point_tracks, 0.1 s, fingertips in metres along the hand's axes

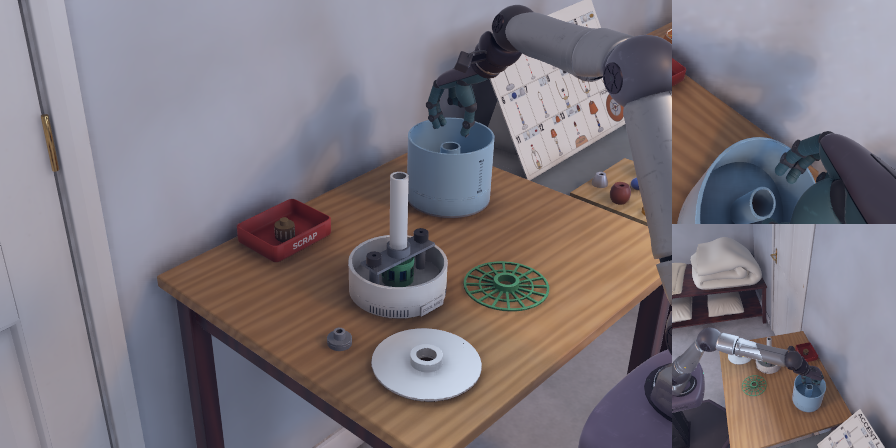R 214 -183 1669, 2 86 52, -69 -36 63, 44, tips 15 17 124, 24 76 125, 6 76 125, -10 40 66, -21 39 60. Base. Camera 867, -2 -86 -52
0: (453.9, 62.4, 1.607)
1: (464.5, 129.1, 1.649)
2: (437.6, 119.0, 1.689)
3 thumb: (0.015, 0.017, 0.124)
4 index: (0.024, 0.076, 0.125)
5 middle: (0.006, 0.076, 0.125)
6 ring: (-0.010, 0.040, 0.066)
7 little: (-0.021, 0.039, 0.060)
base: (0.000, 0.000, 0.000)

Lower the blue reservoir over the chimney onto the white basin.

0: (453.5, 70.7, 1.615)
1: (464.0, 136.8, 1.656)
2: (437.2, 126.6, 1.697)
6 ring: (-0.010, 0.040, 0.065)
